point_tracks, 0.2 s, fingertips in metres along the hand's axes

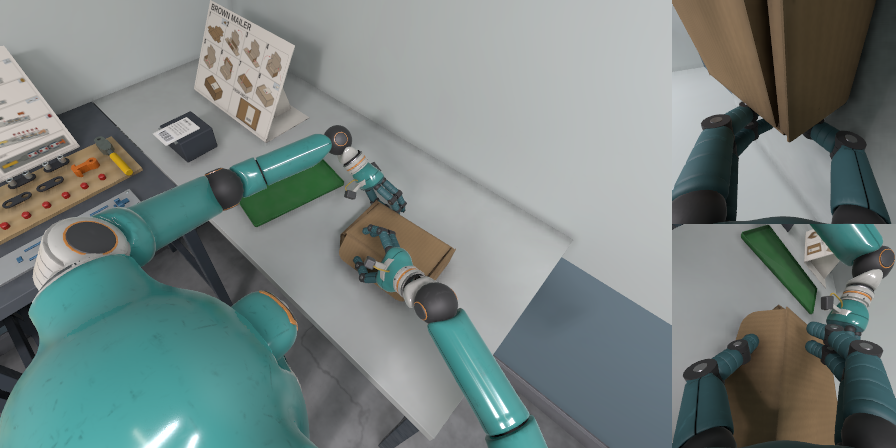R 66 51 800, -45 -36 82, 40 -90 -18, 52, tips 0 -37 146, 12 33 147, -12 32 147. L 152 -35 932, 63 73 25, -43 6 90, 20, tips 0 19 145, 12 -18 146, -12 -18 147. Base. Camera 759, 2 -61 -80
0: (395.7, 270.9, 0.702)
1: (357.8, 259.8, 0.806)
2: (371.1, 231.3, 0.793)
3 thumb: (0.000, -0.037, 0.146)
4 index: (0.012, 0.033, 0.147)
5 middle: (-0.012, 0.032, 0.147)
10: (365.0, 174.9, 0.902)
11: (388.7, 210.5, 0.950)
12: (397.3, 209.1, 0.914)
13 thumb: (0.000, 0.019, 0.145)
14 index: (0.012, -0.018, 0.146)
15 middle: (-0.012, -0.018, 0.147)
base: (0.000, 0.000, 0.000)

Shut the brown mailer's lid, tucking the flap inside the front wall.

0: (396.3, 271.4, 0.707)
1: (360.6, 255.7, 0.810)
2: (370.3, 234.3, 0.798)
3 thumb: (0.000, -0.033, 0.146)
4 index: (0.012, 0.030, 0.147)
5 middle: (-0.012, 0.029, 0.147)
10: (364.9, 174.9, 0.902)
11: (388.6, 210.6, 0.950)
12: (397.3, 209.2, 0.914)
13 thumb: (0.000, 0.019, 0.146)
